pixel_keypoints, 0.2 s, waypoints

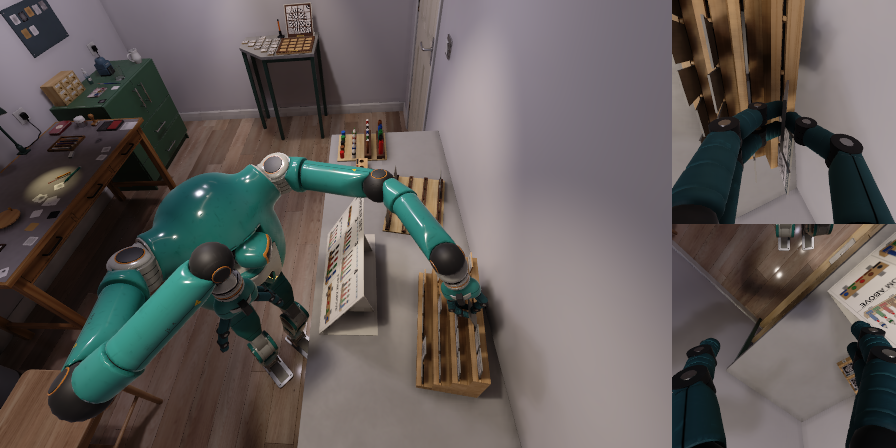R -190 219 727, 9 65 75, 68 -59 43, 126, tips 0 -75 146, 12 74 147, -12 74 147. L 354 226 856, 47 64 61, 86 -18 -47, 0, tips 0 7 144, 12 -6 147, -12 -7 146. Base. Camera 1041, -8 -65 -76

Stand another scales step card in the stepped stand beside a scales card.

R398605500 L621591501636626500628626500t500473483i500523487m500521490 B500500500
